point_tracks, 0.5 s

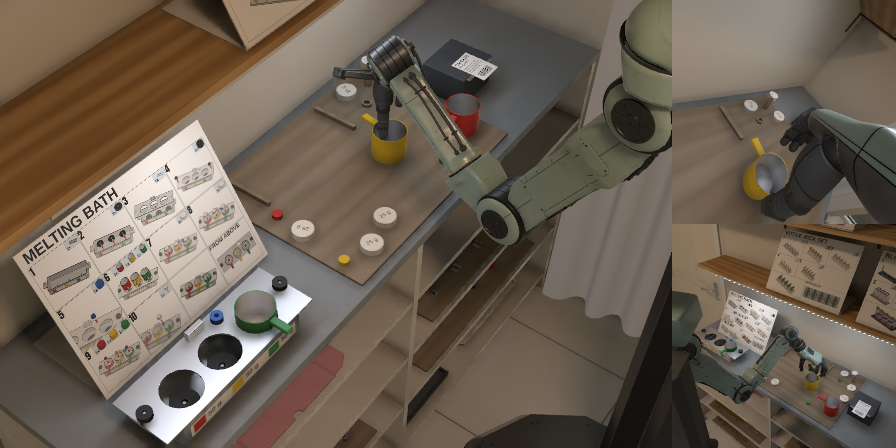R 108 -223 2007, -1 69 72, 25 -70 67, 85, tips 20 4 149, 31 108 150, 8 108 150, -13 48 79. Base. Camera 1422, 0 -69 -72
0: (390.8, 66.1, 1.920)
1: (382.5, 130.0, 1.972)
2: (393.4, 97.8, 2.042)
3: (0.020, 0.004, 0.149)
4: (0.031, 0.108, 0.150)
5: (0.008, 0.108, 0.150)
6: (-0.013, 0.048, 0.079)
base: (0.000, 0.000, 0.000)

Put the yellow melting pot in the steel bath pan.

0: (392.4, 63.7, 1.926)
1: (383.2, 127.3, 1.978)
2: (396.2, 95.6, 2.047)
4: (0.030, 0.109, 0.150)
